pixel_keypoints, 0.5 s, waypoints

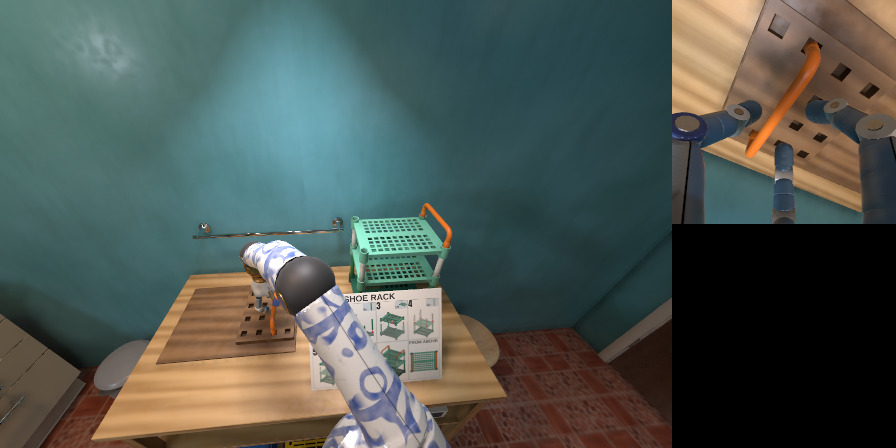R -228 274 798, 1 75 66, -100 7 -6, 42, tips 0 -30 146, 25 15 146, -25 14 146. Base. Camera 826, 0 -83 -56

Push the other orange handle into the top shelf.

R426592517440619515426621515t500499500i500500500m500500500 B500500500
